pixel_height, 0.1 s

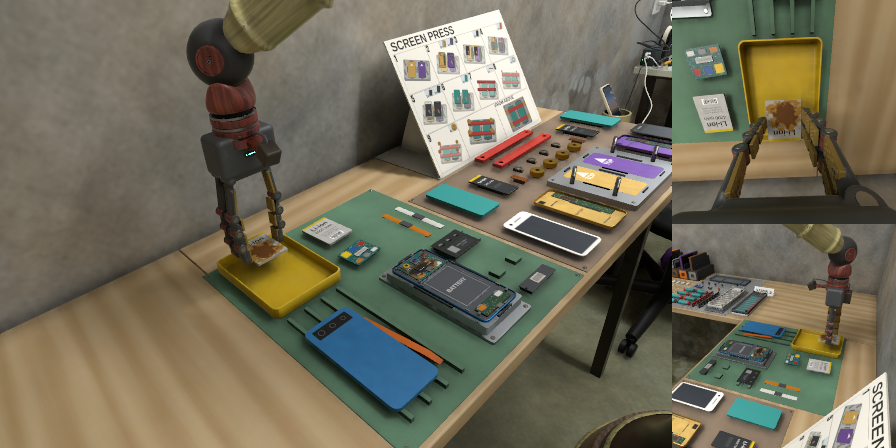R -155 380 597, -1 100 0, -74 -1 -67, 55. Camera 437, -5 52 85, 100 9 0

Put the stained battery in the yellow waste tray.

R258239054500500500496
